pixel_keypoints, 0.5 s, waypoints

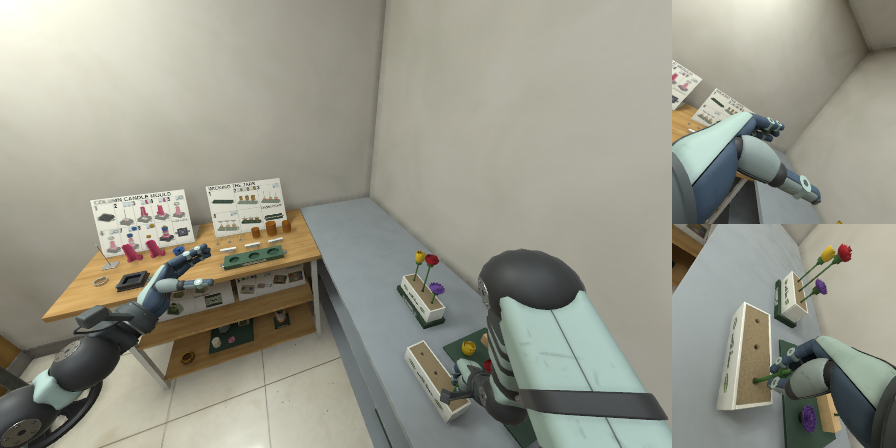R 314 416 575, 0 86 52, 28 -49 82, 3, tips 12 31 105, 20 47 106, 5 45 105, -9 34 54. L -263 82 452, 87 -33 36, 49 57 -66, 81, tips 13 10 103, 18 -89 104, 3 -89 105, -11 -90 102. Base. Camera 768, 0 -85 -53

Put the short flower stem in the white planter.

R667675450648723462646693493t500486499i500514499m500515500r500500501 L299598498372587498367535498 B500500500
